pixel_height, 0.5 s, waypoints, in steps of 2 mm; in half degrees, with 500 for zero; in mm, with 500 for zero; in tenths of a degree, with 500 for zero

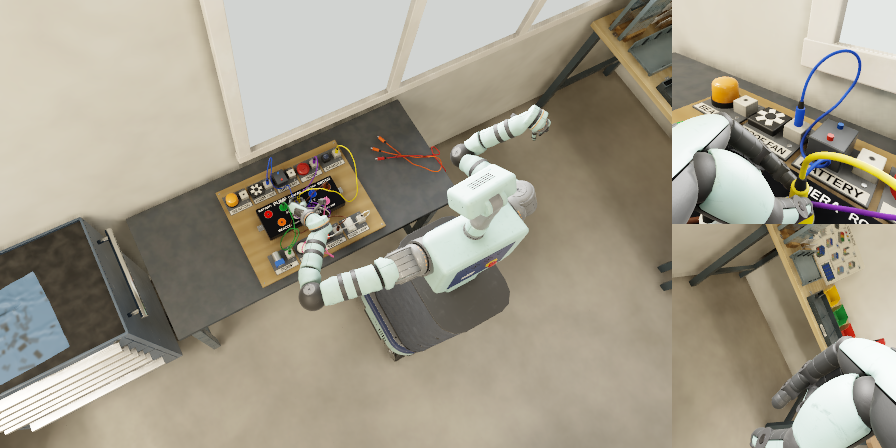R 894 1634 959, 16 97 -20, 79 0 61, 11, tips 13 23 104, 13 55 105, 5 37 62. L -13 1796 737, 9 65 75, 100 -3 -9, 2, tips 13 -29 104, 13 -49 105, 6 -38 52. Base. Camera 2694, 7 94 33, 100 -7 0

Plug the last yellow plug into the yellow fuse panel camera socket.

R537135530500500500499t500500500i499501500m500500500 L297198448499500501498t503480492i504518492m500500500 B500500500
